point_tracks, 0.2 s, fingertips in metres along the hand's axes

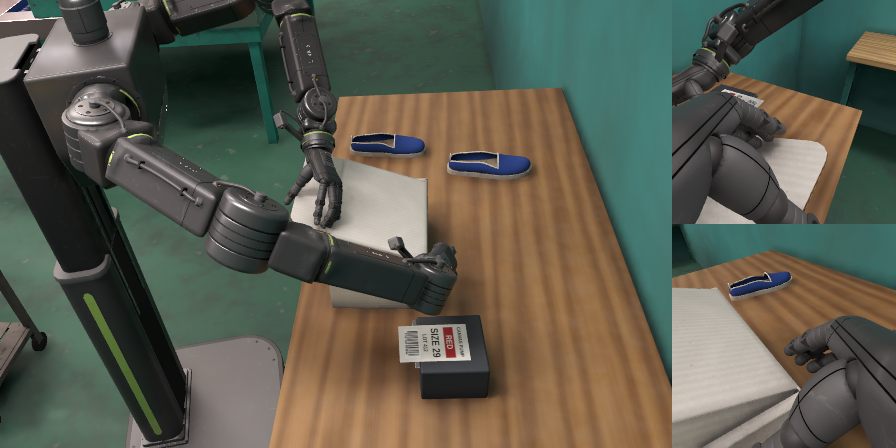R 151 69 1122, -35 15 92, 82 -43 39, 81, tips 13 -10 103, 18 89 104, 3 90 105, -11 90 102, -23 87 86. L -58 -25 1126, -42 90 12, -64 -39 66, 81, tips 13 11 103, 18 -86 105, 3 -89 106, -10 -89 103, -23 -88 86. Base. Camera 895, -10 -76 -64
0: (452.0, 253.4, 1.011)
1: (395.9, 273.1, 1.103)
2: (437.9, 248.2, 1.141)
3 thumb: (0.013, -0.010, 0.103)
4 index: (0.018, 0.089, 0.104)
5 middle: (0.003, 0.090, 0.105)
6 ring: (-0.011, 0.090, 0.102)
7 little: (-0.023, 0.087, 0.086)
10: (331.0, 149.8, 1.111)
11: (287.3, 199.3, 1.160)
12: (320.6, 220.0, 1.093)
13 thumb: (0.013, 0.011, 0.103)
14 index: (0.018, -0.086, 0.105)
15 middle: (0.003, -0.089, 0.106)
16 ring: (-0.010, -0.089, 0.103)
17 little: (-0.023, -0.088, 0.086)
base: (0.000, 0.000, 0.000)

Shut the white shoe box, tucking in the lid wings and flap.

0: (443.4, 258.2, 1.020)
1: (388.7, 277.4, 1.112)
2: (430.7, 252.6, 1.150)
3 thumb: (0.013, -0.011, 0.103)
4 index: (0.018, 0.089, 0.105)
5 middle: (0.003, 0.089, 0.105)
7 little: (-0.024, 0.088, 0.086)
10: (336.2, 152.1, 1.114)
11: (293.4, 202.5, 1.161)
12: (326.6, 222.1, 1.094)
13 thumb: (0.012, 0.010, 0.103)
14 index: (0.018, -0.089, 0.104)
